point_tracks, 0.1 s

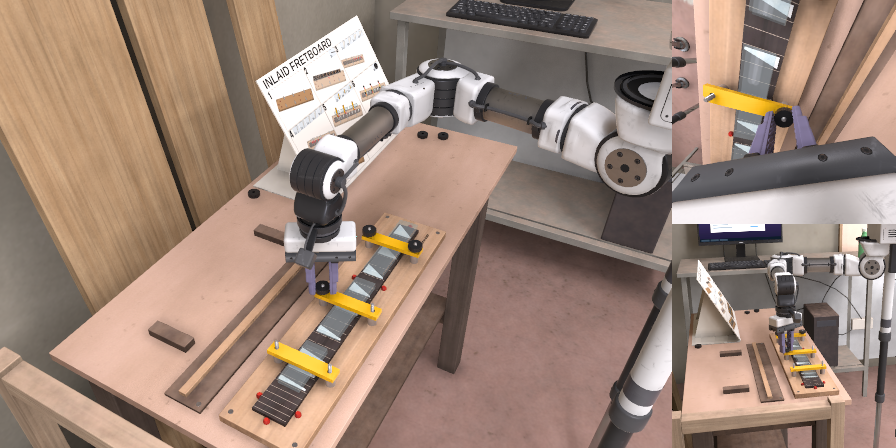R -23 104 991, 2 79 62, -100 2 1, 24. Base. Camera 753, -2 -79 -62
0: (319.0, 229.0, 0.917)
1: (334.7, 284.3, 0.990)
2: (308.6, 284.8, 0.991)
base: (0.000, 0.000, 0.000)

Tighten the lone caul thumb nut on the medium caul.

0: (319.2, 229.0, 0.917)
1: (330.6, 287.8, 0.984)
2: (313.0, 281.4, 0.997)
